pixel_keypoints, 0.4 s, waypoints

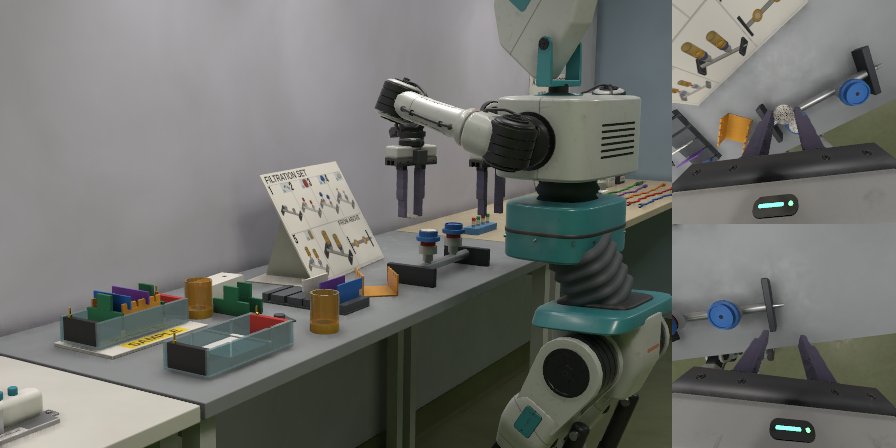R 412 -38 2527, 0 99 16, 76 -10 65, 56. L 186 -30 2365, -1 99 16, 82 -9 56, 38. Base. Camera 1281, 0 -99 -15

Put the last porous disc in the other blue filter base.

R653411500643480500661476500 L574409500581479499565482501 B502500459
